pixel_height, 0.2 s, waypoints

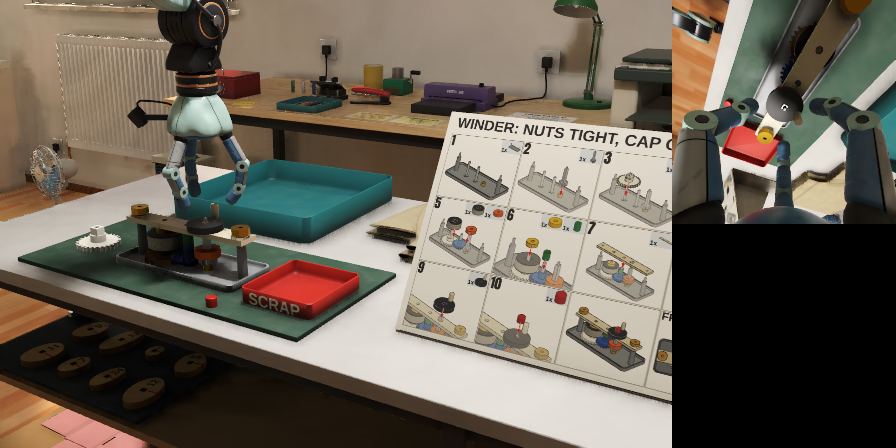R -201 327 1148, -1 100 0, 55 1 84, 66, tips 0 -41 147, 35 20 147, -36 20 147. Base. Camera 460, 0 31 95, 100 1 0

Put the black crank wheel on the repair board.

R203201121500500500499t500500500i500500500m500500500
